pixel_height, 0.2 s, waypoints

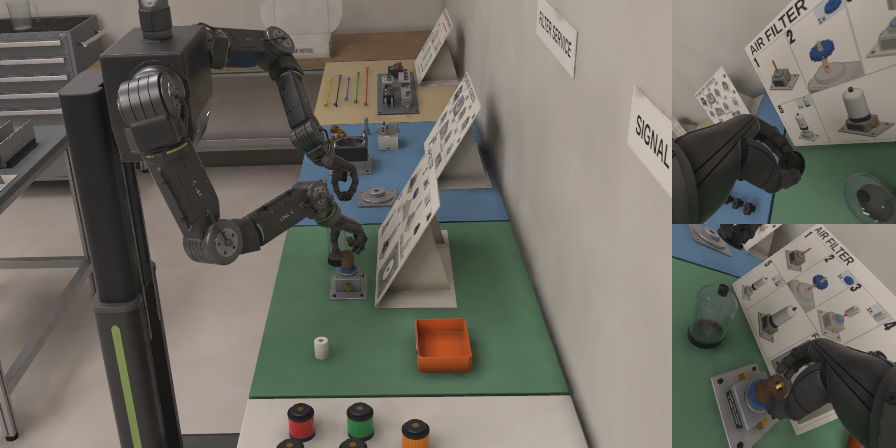R -17 900 1765, 0 100 0, 88 0 48, 34, tips 13 16 105, 20 63 106, 5 63 105, -8 34 56, -18 33 50. L -17 835 1977, 0 100 0, -83 0 -55, 20, tips 13 -22 104, 19 -55 105, 5 -56 105, -8 -36 47, -19 -35 43. Base. Camera 1002, -2 42 91, 100 5 0

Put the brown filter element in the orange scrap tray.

R346254093500500500494t500507498i500497499m500497499r500500499l500500499 L344192167500500500485t501487497i499507498m500505498r500500500l500500500 B500500500
